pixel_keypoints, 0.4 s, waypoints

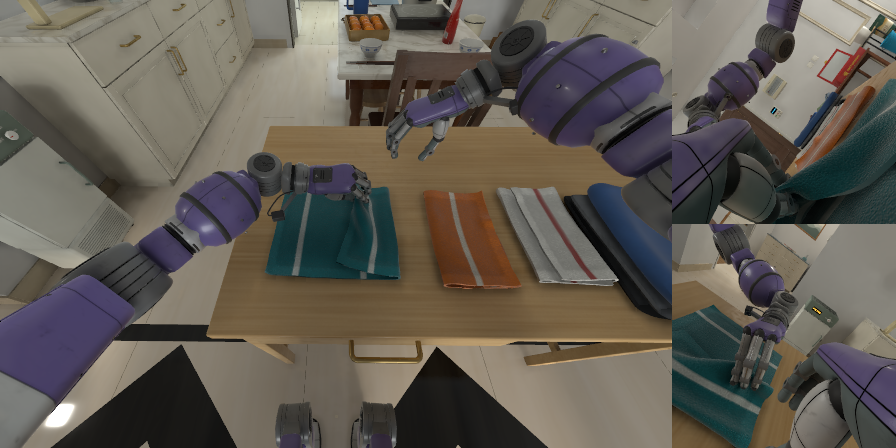R 160 -155 510, -14 57 81, -99 -11 -9, 47, tips 15 16 124, 21 77 125, 4 78 125, -13 78 121. L 63 -62 546, 67 23 71, -74 19 64, 0, tips 15 -40 125, 22 -51 126, 4 -49 125, -13 -47 122. Base. Head 0 54. Camera 1213, 0 -58 -81

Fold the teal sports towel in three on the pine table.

R598311500587397501555390500t500500500i500499500m500499500r500499500 L485429504518462501524457501t506456473i496528485m501512493r500500500
